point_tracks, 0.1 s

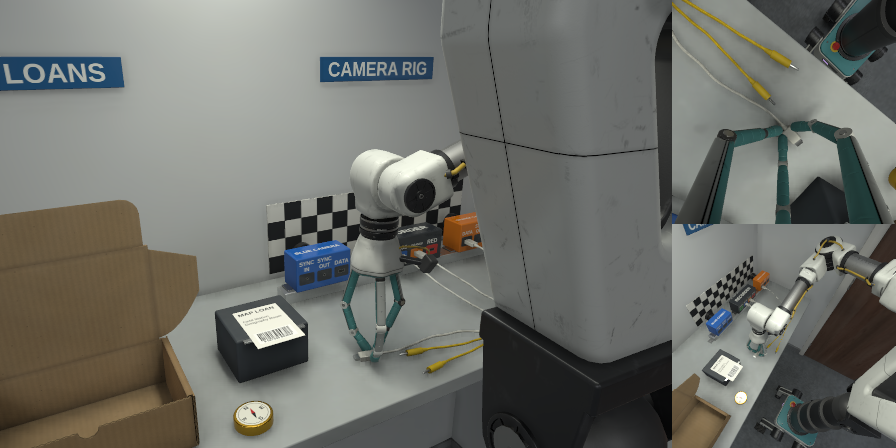R 60 207 828, -3 95 33, -81 17 -56, 11, tips 0 -9 200, 17 9 200, -7 2 200. Base. Camera 481, 1 -94 -33
0: (374.7, 281.9, 0.788)
1: (377.9, 344.2, 0.836)
2: (363.6, 350.0, 0.819)
3: (0.000, -0.009, 0.200)
4: (0.017, 0.009, 0.200)
5: (-0.007, 0.002, 0.200)
base: (0.000, 0.000, 0.000)

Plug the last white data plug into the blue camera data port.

0: (374.7, 279.6, 0.787)
1: (375.5, 343.2, 0.832)
2: (366.2, 346.9, 0.821)
3: (0.000, -0.008, 0.199)
4: (0.003, 0.004, 0.196)
5: (0.006, 0.001, 0.196)
